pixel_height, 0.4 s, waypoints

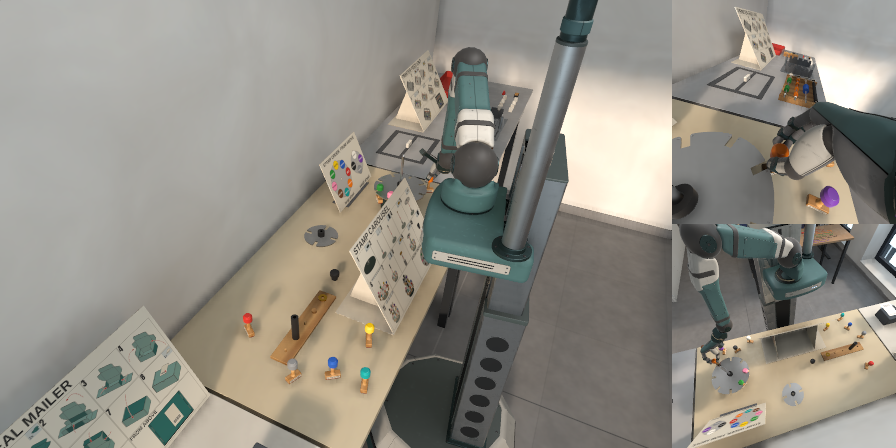R 370 1019 1631, -37 88 28, 60 0 80, 19, tips 15 28 124, 24 61 126, 7 64 125. Base. Camera 1139, 0 61 79, 100 -1 0

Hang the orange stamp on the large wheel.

R421179116500493500485t501511497i499495499m500494498
